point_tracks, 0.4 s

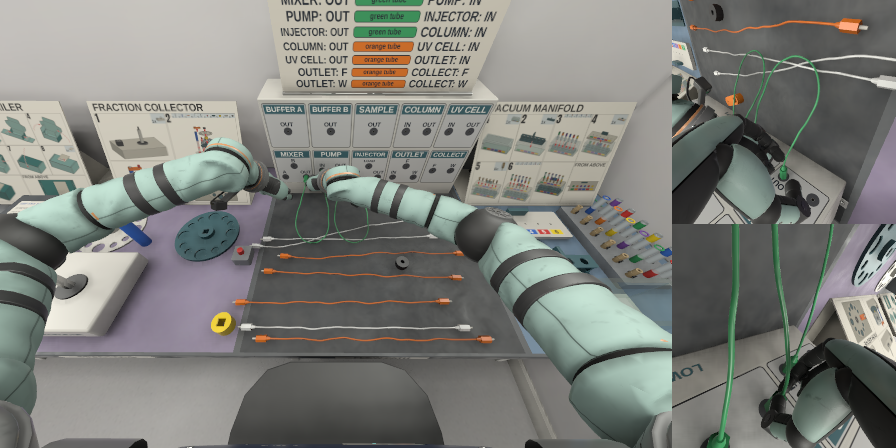R -43 -149 684, 14 -54 83, -91 25 32, 1, tips 16 28 89, 16 46 90, 6 37 54. L -163 -89 584, -32 -17 93, -89 -29 -36, 13, tips 14 -21 91, 14 -58 91, 5 -36 62. Base. Head 0 46. Camera 1391, 0 -62 -78
0: (312.1, 190.8, 0.584)
1: (323.9, 173.1, 0.680)
2: (317.8, 175.3, 0.687)
3: (0.016, 0.028, 0.089)
4: (0.016, 0.046, 0.090)
5: (0.006, 0.037, 0.054)
10: (276.2, 190.3, 0.472)
11: (266.1, 186.6, 0.578)
12: (278.7, 191.0, 0.590)
13: (0.014, -0.021, 0.091)
14: (0.014, -0.058, 0.091)
15: (0.005, -0.036, 0.062)
base: (0.000, 0.000, 0.000)
head: (0.001, 0.802)

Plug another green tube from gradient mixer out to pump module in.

0: (312.9, 189.3, 0.589)
1: (324.4, 172.1, 0.686)
2: (318.6, 174.2, 0.692)
3: (0.016, 0.035, 0.087)
4: (0.017, 0.040, 0.088)
5: (0.006, 0.038, 0.053)
10: (276.3, 190.0, 0.474)
11: (266.3, 186.5, 0.580)
12: (278.9, 190.9, 0.592)
13: (0.014, -0.021, 0.090)
15: (0.005, -0.037, 0.062)
